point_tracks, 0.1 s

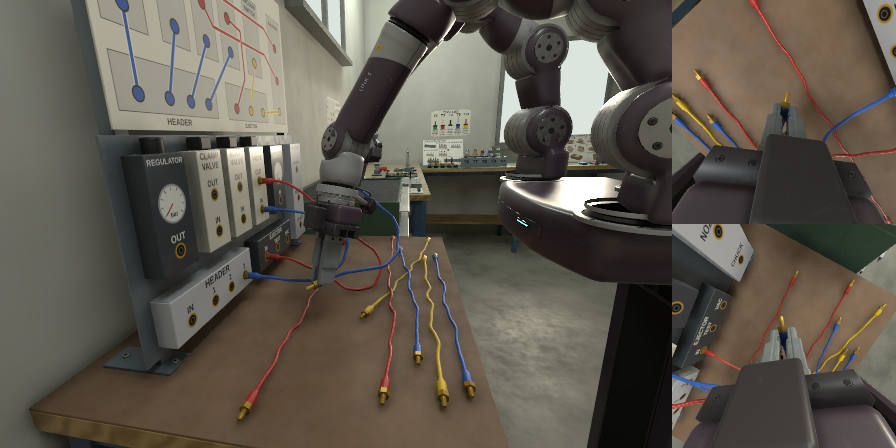R 43 -104 855, -15 77 62, 90 -15 42, 12. L -22 88 558, -17 98 6, -55 -14 82, 12. Base. Camera 330, -4 -97 -25
0: (361.0, 140.1, 0.781)
1: (346.3, 183.6, 0.849)
2: (357.0, 182.3, 0.862)
10: (333.8, 204.8, 0.551)
11: (317.1, 272.2, 0.571)
12: (326.7, 277.3, 0.545)
base: (0.000, 0.000, 0.000)

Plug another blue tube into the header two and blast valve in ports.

0: (352.6, 128.1, 0.736)
1: (336.0, 175.4, 0.797)
2: (342.3, 174.6, 0.809)
10: (320.9, 205.0, 0.538)
11: (305.4, 272.2, 0.565)
12: (309.4, 276.5, 0.547)
